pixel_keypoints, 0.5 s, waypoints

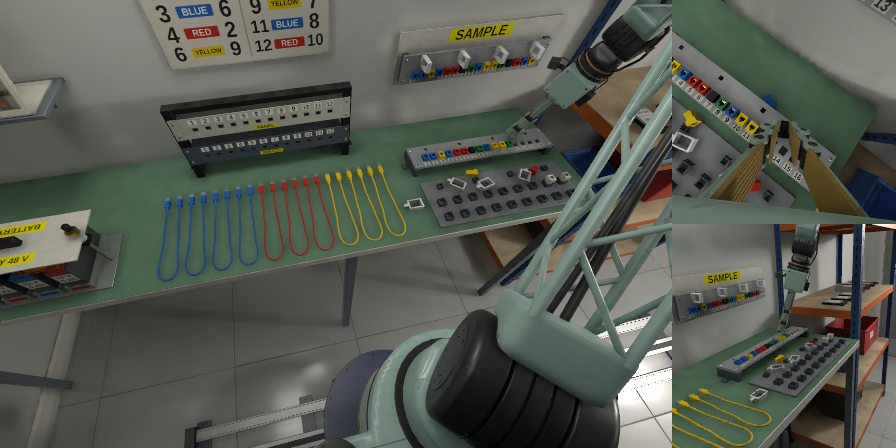R 591 -312 976, -21 33 92, 74 -56 37, 20. Base. Camera 1579, 0 -54 -84

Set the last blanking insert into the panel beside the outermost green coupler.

R709321507676362508680356504 B500500500
